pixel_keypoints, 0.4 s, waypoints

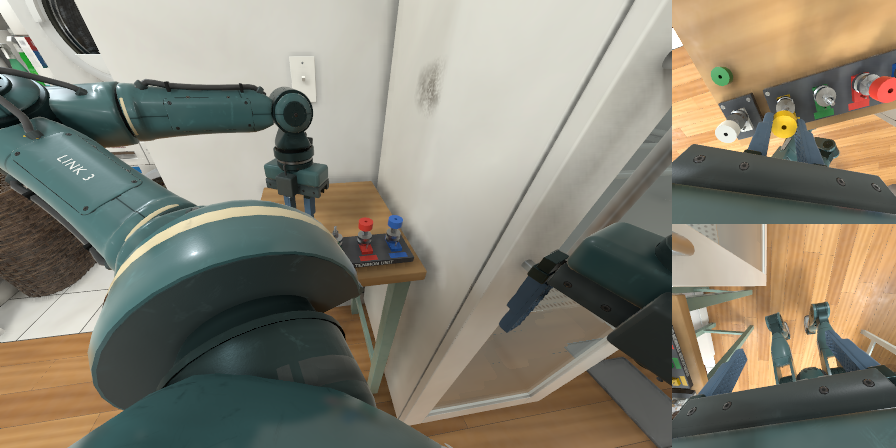R 205 128 182, 0 81 59, 43 53 -73, 110. L -73 -11 477, 0 81 59, 93 22 -30, 30. Base. Head 65 36. Camera 378, 0 -81 -59

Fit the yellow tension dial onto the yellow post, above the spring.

R885592499 L460412504474496506457489501 B500500500 E500500
